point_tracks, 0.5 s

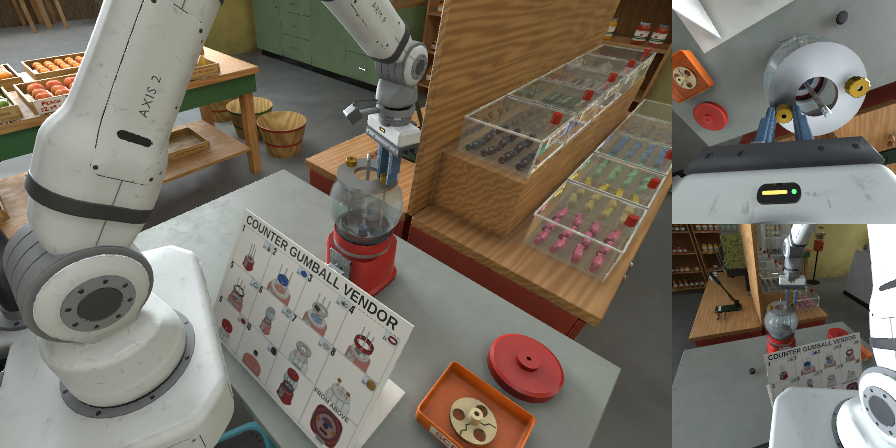R 105 -100 755, -2 78 63, -46 -57 68, 24. Base. Camera 722, 2 -78 -63
0: (392.9, 119.4, 0.679)
1: (391.7, 179.8, 0.740)
2: (380.0, 169.8, 0.770)
base: (0.000, 0.000, 0.000)

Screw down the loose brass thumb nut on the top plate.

0: (392.4, 119.1, 0.679)
1: (382.9, 176.4, 0.748)
2: (388.2, 172.4, 0.761)
